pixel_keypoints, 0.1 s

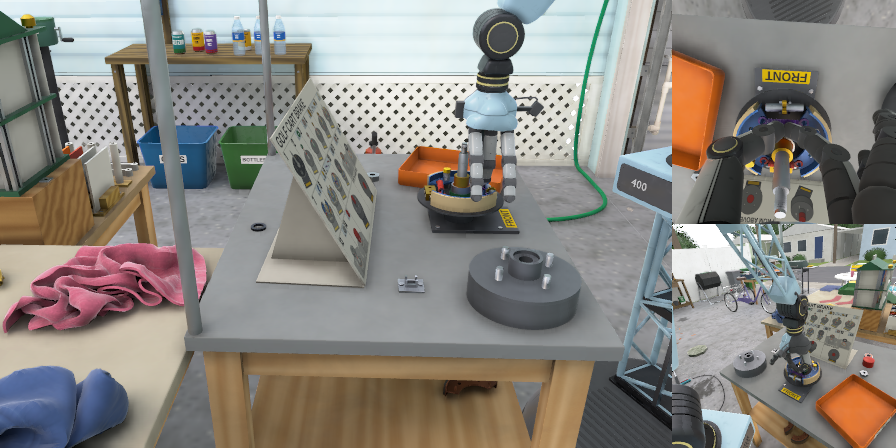R 297 -100 1219, 1 89 45, -5 45 -89, 0, tips 0 -10 173, 30 116 163, 0 7 176, -30 116 163. Base. Camera 555, -1 -90 -44

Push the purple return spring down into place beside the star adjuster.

R650341502643424503646430498t500499503i500508493m500499502r500508493 B500500500
